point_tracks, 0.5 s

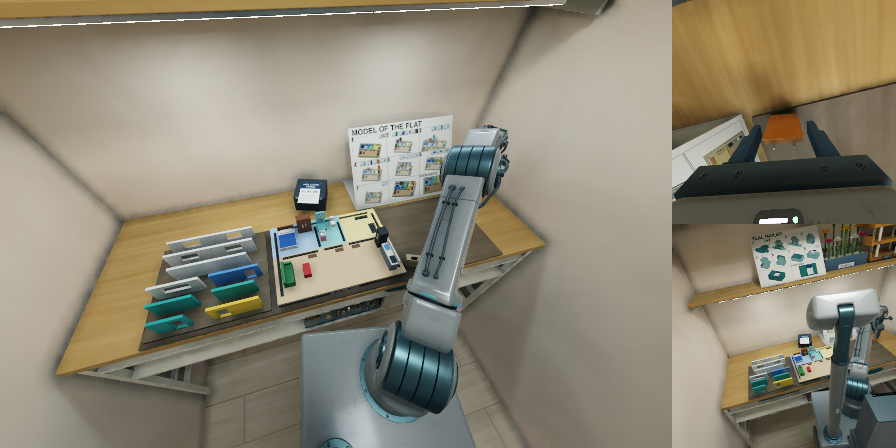R 482 -118 865, 1 65 76, 11 76 -65, 64. Base. Camera 645, 0 -65 -76
0: (474.4, 166.3, 0.773)
1: (455.0, 185.4, 0.892)
2: (465.2, 200.0, 0.837)
base: (0.000, 0.000, 0.000)

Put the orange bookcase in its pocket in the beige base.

0: (474.3, 166.5, 0.774)
1: (456.4, 187.6, 0.884)
2: (463.6, 197.9, 0.846)
